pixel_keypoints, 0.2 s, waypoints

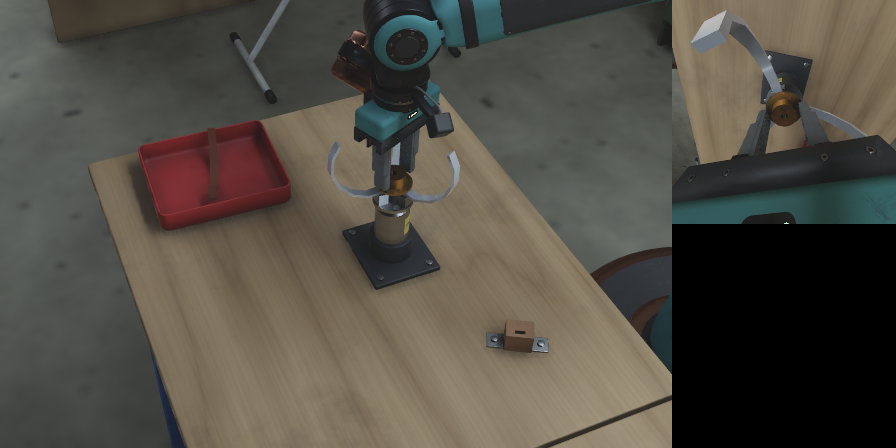R 77 -70 1263, 1 71 70, -70 51 -51, 39. Camera 988, 0 -71 -70

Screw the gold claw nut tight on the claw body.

R561310500554398504560442495
